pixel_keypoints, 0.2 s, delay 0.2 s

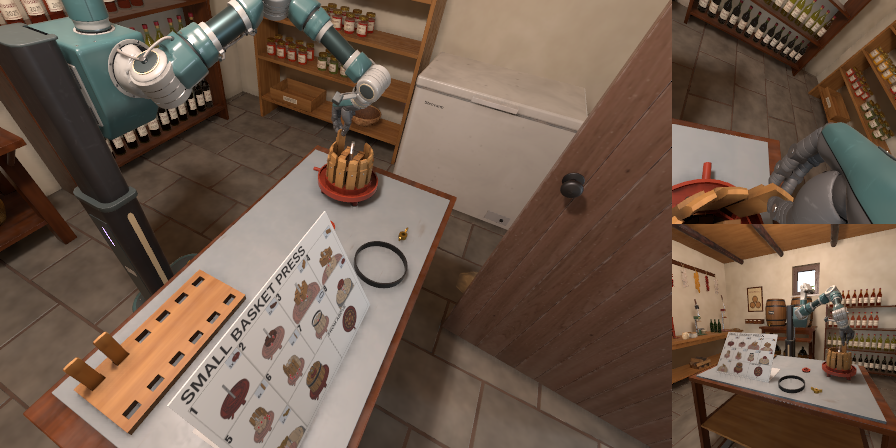R 17 -304 1036, -6 65 75, -55 -65 52, 6, tips 15 34 124, 23 55 125, 6 55 125, -10 43 56, -22 41 51. Base. Camera 1549, 8 -69 -72

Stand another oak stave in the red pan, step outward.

R506311508505365510502361505t501512496i499494498m500494497r500500500l501499500 B500500500
